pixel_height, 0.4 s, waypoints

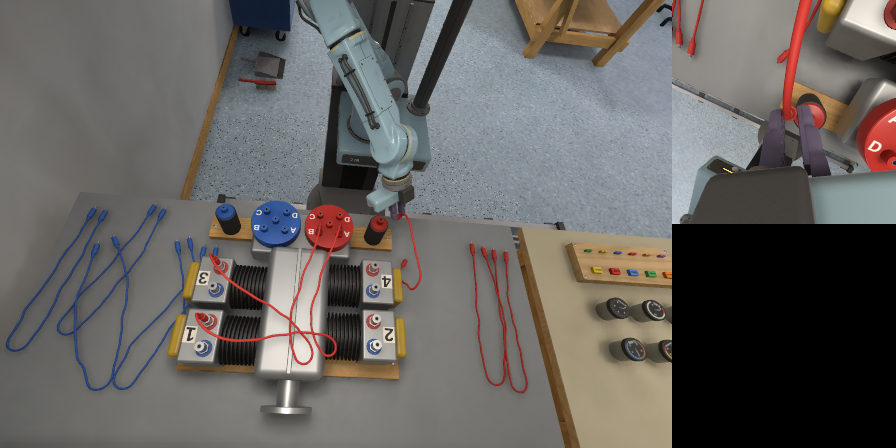R 230 680 401, 29 90 -33, -84 8 -53, 13. Base. Camera 883, 9 88 46, 99 -10 0

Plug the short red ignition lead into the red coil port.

R385207186474490492494 B500500500
